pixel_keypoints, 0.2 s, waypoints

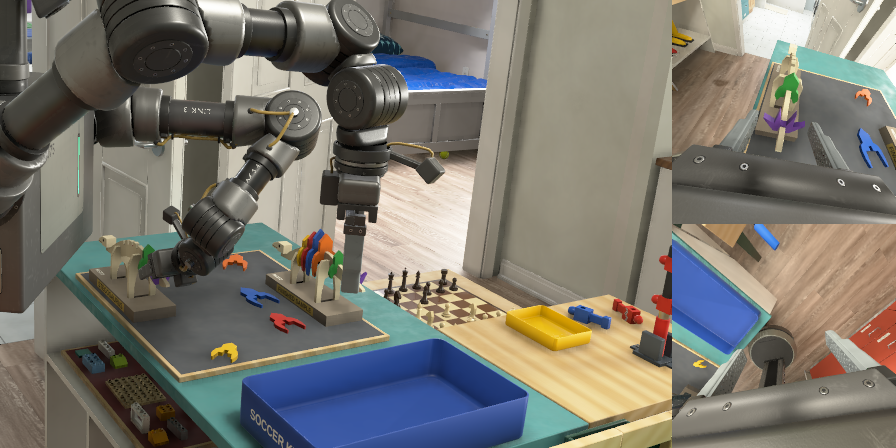R 19 50 1209, -9 95 30, -3 30 -95, 110. L -332 89 1898, -51 22 83, 83 -11 54, 70. Camera 1577, 9 -95 -30

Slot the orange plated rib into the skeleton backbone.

R523418500 L357542497355562497312569497
